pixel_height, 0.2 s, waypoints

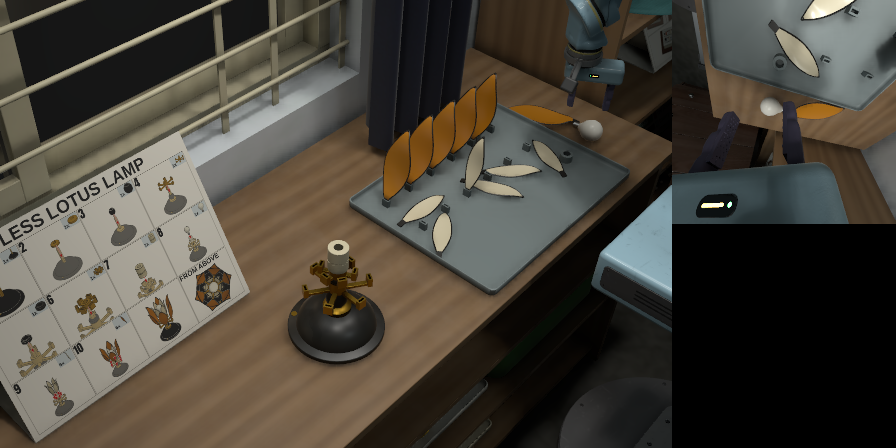R 475 995 1451, 2 100 -2, -97 3 22, 54. Base. Camera 1139, 1 67 74, 100 -2 0

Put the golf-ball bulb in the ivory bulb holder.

R581101126498457501501 B500500500
